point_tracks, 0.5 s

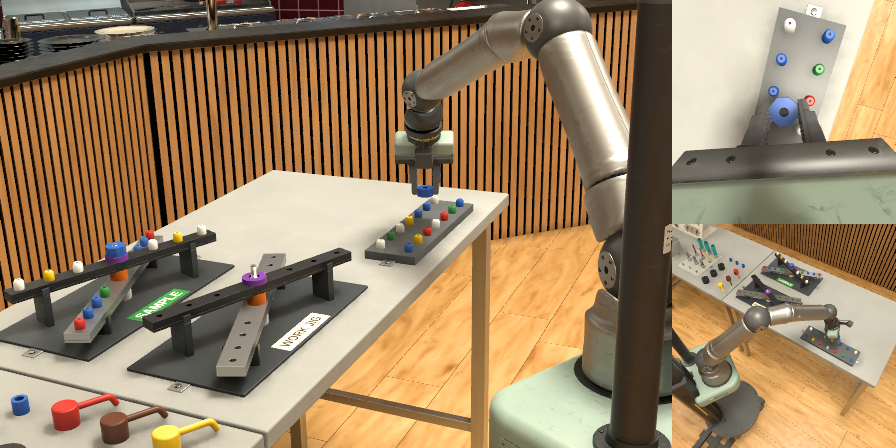R 177 -73 1818, 8 77 63, 99 0 -13, 31. Base. Camera 1422, -4 -94 -33
0: (422.9, 136.1, 1.741)
1: (411.5, 186.3, 1.821)
2: (437.0, 186.2, 1.814)
base: (0.000, 0.000, 0.000)

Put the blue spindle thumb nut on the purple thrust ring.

0: (391.4, 142.5, 1.643)
1: (380.6, 195.9, 1.719)
2: (402.2, 195.0, 1.718)
